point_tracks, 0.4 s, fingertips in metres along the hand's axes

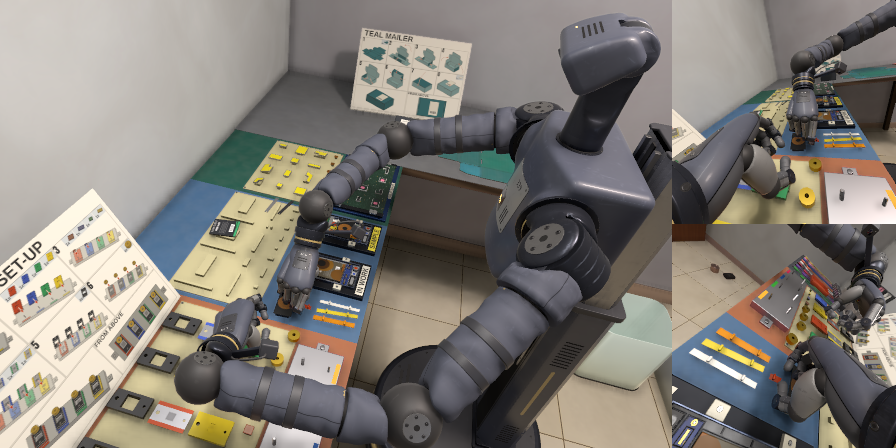R -74 180 1000, -11 79 60, -23 57 -79, 7, tips 18 31 106, 18 63 108, 6 43 73, -10 40 66, -21 39 59. L -132 195 863, 36 36 86, 19 88 -44, 6, tips 17 -32 106, 18 -62 108, 7 -44 75, -10 -40 66, -21 -39 59. Base. Camera 790, 10 -76 -65
0: (305.3, 264.4, 0.927)
1: (303.4, 299.8, 1.011)
2: (299.8, 308.6, 0.989)
3 thumb: (0.018, 0.031, 0.106)
4 index: (0.018, 0.063, 0.108)
5 middle: (0.006, 0.043, 0.073)
6 ring: (-0.010, 0.040, 0.066)
7 little: (-0.021, 0.039, 0.059)
10: (231.4, 313.3, 0.759)
11: (267.0, 331.4, 0.857)
12: (265.5, 318.3, 0.869)
13 thumb: (0.017, -0.032, 0.106)
14 index: (0.018, -0.062, 0.108)
15 middle: (0.007, -0.044, 0.075)
16 ring: (-0.010, -0.040, 0.066)
17 little: (-0.021, -0.039, 0.059)
base: (0.000, 0.000, 0.000)

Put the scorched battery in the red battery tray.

0: (304.4, 240.0, 0.925)
1: (302.6, 278.1, 1.007)
2: (297.3, 285.4, 0.987)
4 index: (0.018, 0.061, 0.107)
5 middle: (0.006, 0.043, 0.074)
6 ring: (-0.010, 0.040, 0.065)
10: (255.3, 298.5, 0.778)
11: (279.4, 321.9, 0.878)
12: (275.9, 310.0, 0.890)
14 index: (0.018, -0.063, 0.108)
